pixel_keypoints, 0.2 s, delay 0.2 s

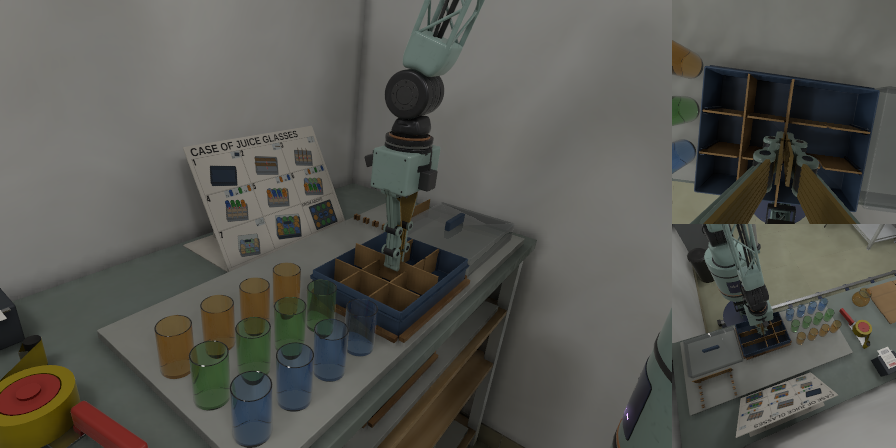R 124 73 921, -5 91 41, 64 -28 71, 1. Camera 1363, 5 -91 -40

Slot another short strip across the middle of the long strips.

R562478505554557507558554502
